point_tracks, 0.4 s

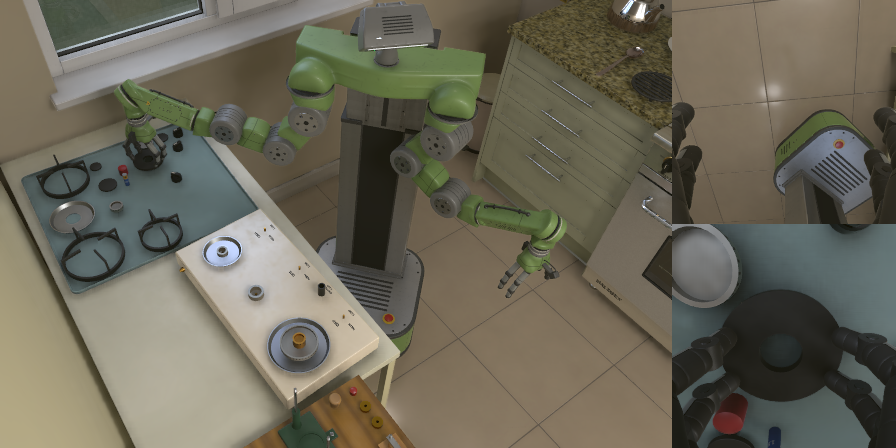R -628 -223 2030, -3 66 75, 94 28 -21, 69, tips 20 -42 147, 18 43 147, -18 40 147, -18 -44 147. L 572 172 1847, -2 66 75, -88 34 -32, 126, tips 18 74 147, 18 -74 147, -18 -74 147, -18 74 147. Base. Camera 2235, 3 -66 -75
0: (138.8, 127.9, 1.940)
1: (134.9, 152.6, 2.039)
2: (158.1, 159.4, 2.020)
3: (0.020, -0.042, 0.147)
4: (0.018, 0.043, 0.147)
5: (-0.018, 0.040, 0.147)
6: (-0.018, -0.044, 0.147)
10: (534.2, 255.2, 1.757)
11: (504.4, 288.6, 1.824)
12: (542.2, 270.9, 1.871)
13: (0.018, 0.074, 0.147)
14: (0.018, -0.074, 0.147)
15: (-0.018, -0.074, 0.147)
16: (-0.018, 0.074, 0.147)
base: (0.000, 0.000, 0.000)

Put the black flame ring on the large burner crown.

0: (136.5, 128.7, 1.853)
1: (134.5, 154.8, 1.951)
2: (154.8, 160.8, 1.936)
3: (0.019, -0.003, 0.134)
4: (0.018, -0.016, 0.121)
5: (-0.018, -0.016, 0.121)
6: (-0.018, 0.016, 0.121)
10: (534.6, 255.4, 1.758)
11: (504.7, 288.8, 1.824)
12: (542.4, 271.1, 1.872)
